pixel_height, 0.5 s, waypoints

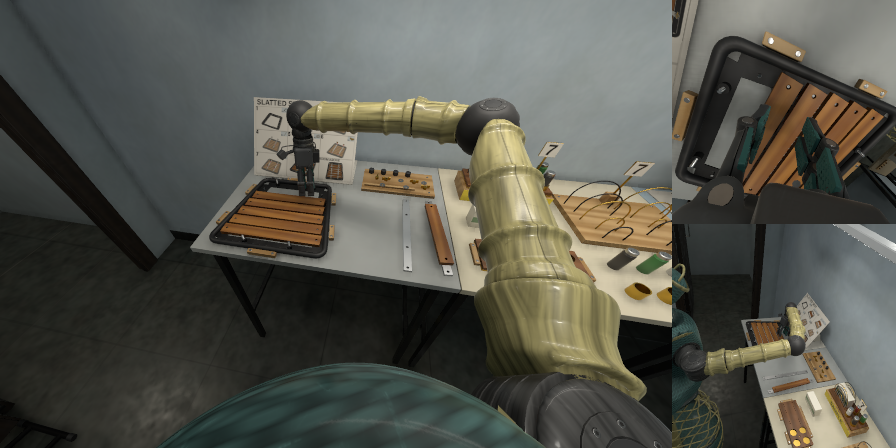R -103 514 695, 0 99 -17, 5 -17 -98, 46. Base. Head -18 45. Camera 593, 0 71 71, 100 0 0

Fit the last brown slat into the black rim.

R348196078507439502500 B500500500 E501500
